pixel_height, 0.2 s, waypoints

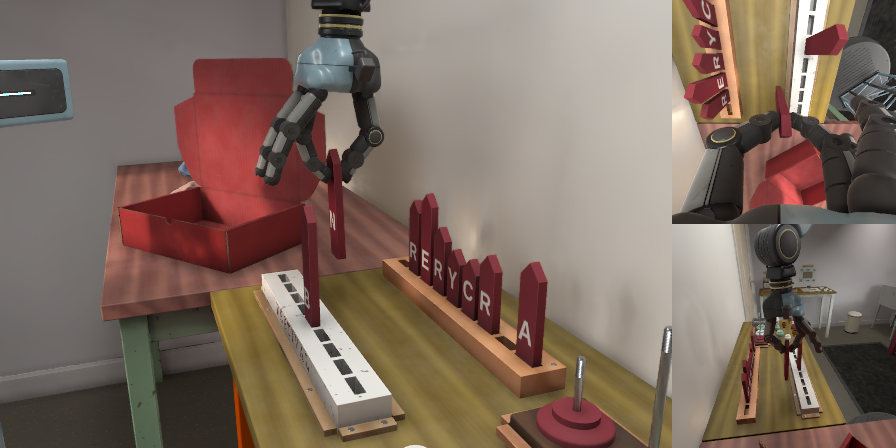R -7 168 862, -8 100 -3, -95 -8 -31, 5, tips 0 -16 175, 30 95 176, 0 12 178, -30 96 176. Base. Camera 385, -1 28 96, 100 3 0

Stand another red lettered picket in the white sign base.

R315183202500500500495t500526486i500500500m500458474r500499501 B500500500
